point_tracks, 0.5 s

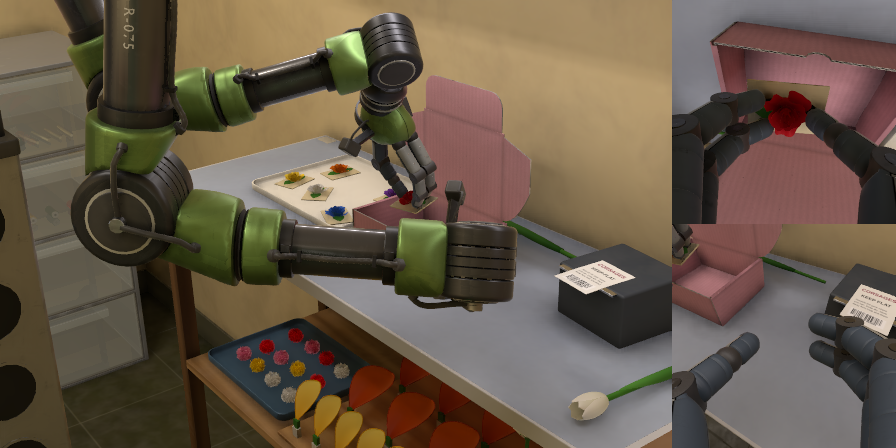R 172 39 1206, 43 2 90, 90 4 -43, 37, tips 0 -27 145, 12 26 147, -12 26 147. L 108 -47 1432, 34 84 42, -55 -18 81, 26, tips 0 25 145, 12 -22 147, -12 -15 146. Base. Camera 651, -4 -92 -40
0: (443.7, 256.3, 1.098)
1: (454.5, 254.2, 1.219)
2: (499.6, 256.7, 1.194)
3: (0.000, -0.027, 0.145)
4: (0.012, 0.026, 0.147)
5: (-0.012, 0.026, 0.147)
10: (383.4, 116.5, 1.382)
11: (400.6, 188.1, 1.451)
12: (420.4, 192.9, 1.413)
13: (0.000, 0.025, 0.145)
14: (0.012, -0.022, 0.147)
15: (-0.012, -0.015, 0.146)
base: (0.000, 0.000, 0.000)

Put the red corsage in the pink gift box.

0: (443.5, 256.5, 1.098)
1: (454.3, 254.3, 1.219)
2: (499.7, 256.7, 1.194)
3: (0.000, -0.028, 0.145)
4: (0.012, 0.026, 0.146)
5: (-0.012, 0.026, 0.146)
10: (403.4, 123.1, 1.403)
11: (419.3, 196.5, 1.462)
12: (432.8, 199.7, 1.437)
13: (0.000, 0.022, 0.144)
14: (0.012, -0.019, 0.146)
15: (-0.012, -0.011, 0.145)
